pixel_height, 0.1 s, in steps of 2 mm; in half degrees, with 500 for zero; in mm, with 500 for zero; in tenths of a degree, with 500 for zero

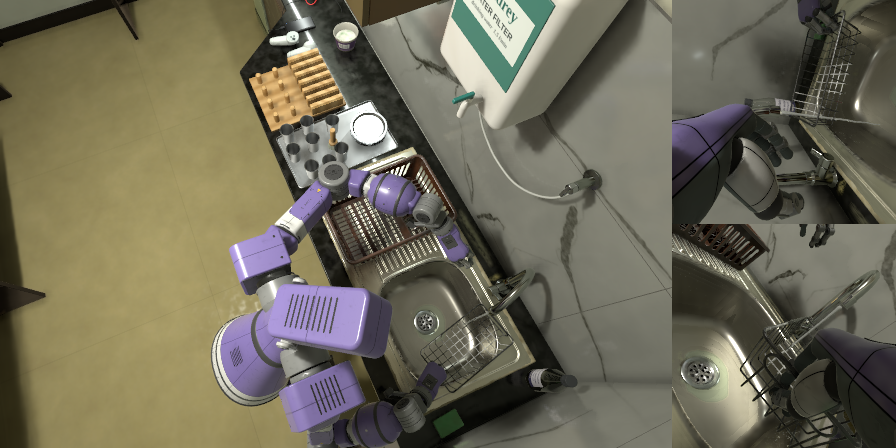R 282 1391 17, 33 94 13, 53 -29 79, 0, tips 19 48 122, 25 54 127, 5 40 120, -10 44 55. L 369 1217 361, 62 77 12, -23 3 97, 40, tips 15 -20 124, 24 -74 126, 6 -74 125, -10 -40 66. Base. Camera 2293, -2 94 35, 100 2 0

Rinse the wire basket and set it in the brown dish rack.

R433369452500500499500t500526486i493475488m500494495r500499501 L463251538500500500499t500500501m500500500r500500500
